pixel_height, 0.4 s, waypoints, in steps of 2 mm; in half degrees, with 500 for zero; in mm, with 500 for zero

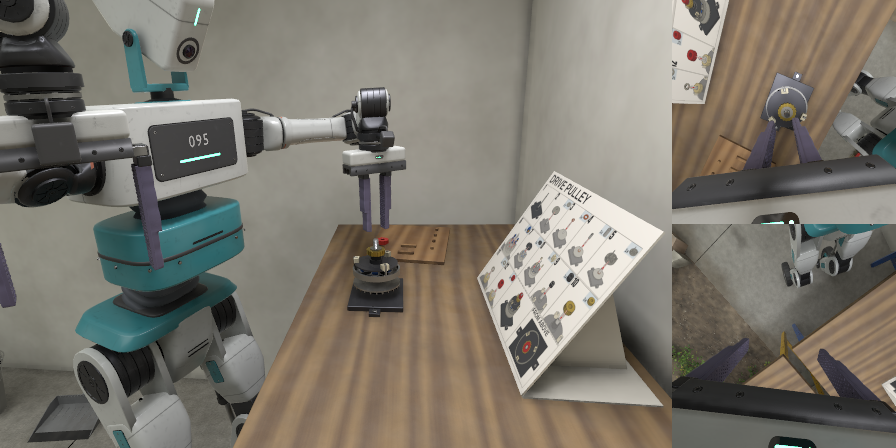R -275 172 418, 0 100 0, 82 0 57, 128. L 76 284 899, 1 100 0, -93 1 -37, 32. Camera 1273, -1 30 95, 100 5 0

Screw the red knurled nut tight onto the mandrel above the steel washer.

R086272550 L378224475500486501511
